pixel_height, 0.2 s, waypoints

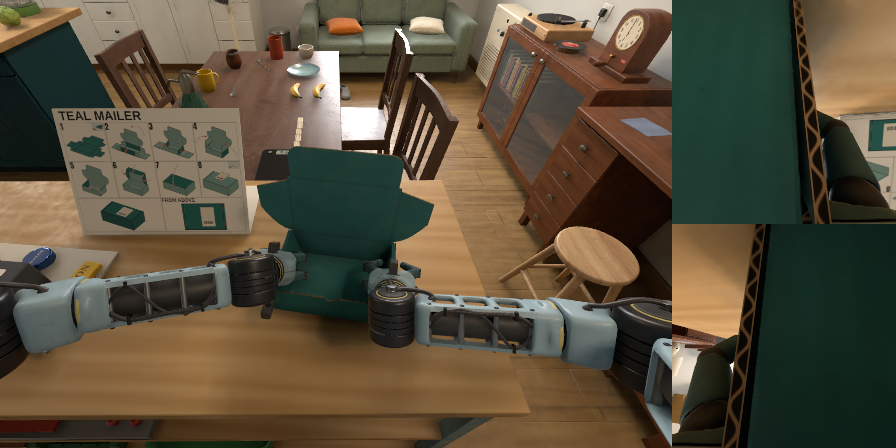R 117 551 371, 17 63 76, -98 5 18, 36, tips 19 -26 131, 19 26 131, -19 26 130, -19 -26 131. L -113 551 402, 5 73 69, -99 -4 11, 22, tips 18 9 132, 19 -30 131, -19 -23 131, -19 9 132. Base. Head 0 47. Camera 594, 0 73 68, 100 0 0

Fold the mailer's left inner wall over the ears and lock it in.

R391273038502500500499t500500500i500501500m500500500r500500500 L284260042501500499478t501467477i500548476m500546471r500458464 B500500500
